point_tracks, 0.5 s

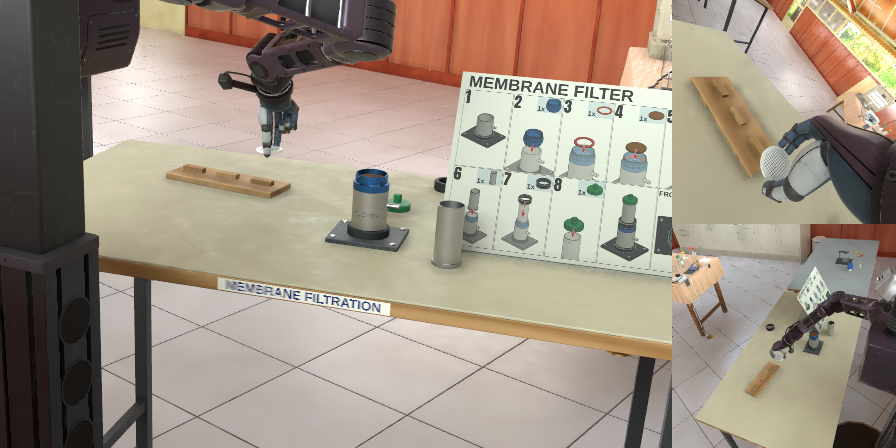R -118 -139 1771, -5 94 33, 11 -32 94, 44, tips 13 10 105, 19 68 105, 5 66 106, -8 34 54, -18 33 49. Base. Camera 1342, 5 -95 -32
0: (271.1, 79.0, 1.731)
1: (266.0, 149.8, 1.740)
2: (272.2, 140.9, 1.801)
3: (0.013, 0.010, 0.105)
4: (0.019, 0.068, 0.105)
5: (0.005, 0.066, 0.106)
6: (-0.008, 0.034, 0.054)
7: (-0.018, 0.033, 0.049)
base: (0.000, 0.000, 0.000)

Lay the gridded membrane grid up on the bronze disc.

0: (318.4, 76.0, 1.642)
1: (312.8, 150.4, 1.652)
2: (317.4, 141.7, 1.710)
3: (0.013, 0.012, 0.105)
5: (0.005, 0.065, 0.105)
6: (-0.009, 0.034, 0.054)
